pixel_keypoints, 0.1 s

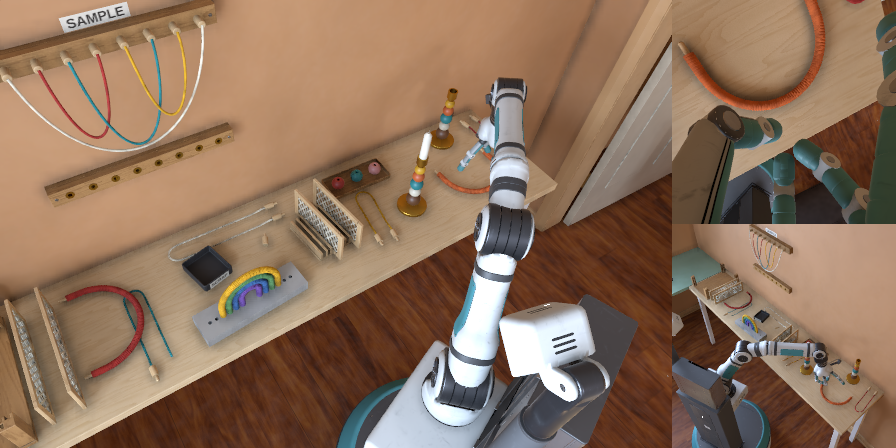R 439 -199 1479, 12 44 89, 68 61 -40, 17, tips 0 -16 144, 98 -31 141, 9 13 145, -10 15 145, -98 -32 141. Base. Camera 1178, 4 -62 -78

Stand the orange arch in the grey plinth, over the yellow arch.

R666368533653403528660413530t500499500i500500500m501500500r500500500l500500500 B500500500
